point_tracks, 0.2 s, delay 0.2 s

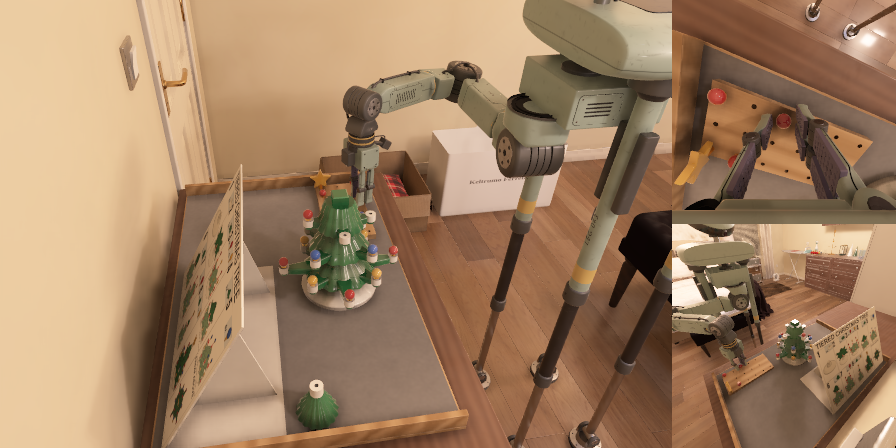R 60 -77 1307, 0 81 58, 52 50 -69, 30. Base. Camera 756, 0 -81 -59
0: (359.8, 151.4, 1.237)
1: (353.2, 188.7, 1.324)
2: (363.8, 197.6, 1.290)
base: (0.000, 0.000, 0.000)

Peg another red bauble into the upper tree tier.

0: (359.8, 151.9, 1.238)
1: (354.9, 190.6, 1.319)
2: (361.9, 196.4, 1.297)
